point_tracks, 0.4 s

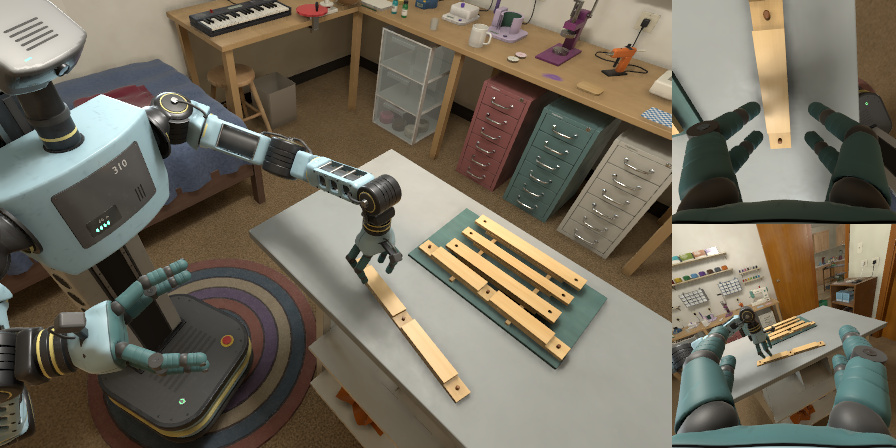R -199 123 528, 92 -21 33, 34 83 -43, 112, tips 19 -66 131, 19 66 131, -19 66 131, -19 -66 131. L 88 105 932, 1 74 68, -90 30 -32, 49, tips 19 33 131, 19 -32 131, -19 -32 131, -19 32 131. Base. Camera 1625, 3 -68 -73
0: (85.7, 342.0, 0.489)
1: (178.4, 271.1, 0.557)
2: (196.0, 363.1, 0.500)
3: (0.019, -0.066, 0.131)
4: (0.019, 0.066, 0.131)
5: (-0.019, 0.066, 0.131)
6: (-0.019, -0.066, 0.131)
10: (375.1, 230.7, 0.851)
11: (359.4, 272.4, 0.921)
12: (384.6, 262.5, 0.943)
13: (0.019, 0.033, 0.131)
14: (0.019, -0.032, 0.131)
15: (-0.019, -0.032, 0.131)
16: (-0.019, 0.032, 0.131)
base: (0.000, 0.000, 0.000)

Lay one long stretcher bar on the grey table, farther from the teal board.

0: (85.3, 341.9, 0.489)
1: (178.1, 271.0, 0.557)
2: (195.7, 363.0, 0.499)
10: (375.1, 230.6, 0.851)
11: (359.3, 272.4, 0.921)
12: (384.6, 262.5, 0.943)
13: (0.019, 0.033, 0.130)
14: (0.019, -0.033, 0.131)
15: (-0.019, -0.033, 0.131)
16: (-0.019, 0.033, 0.131)
base: (0.066, -0.063, 0.056)
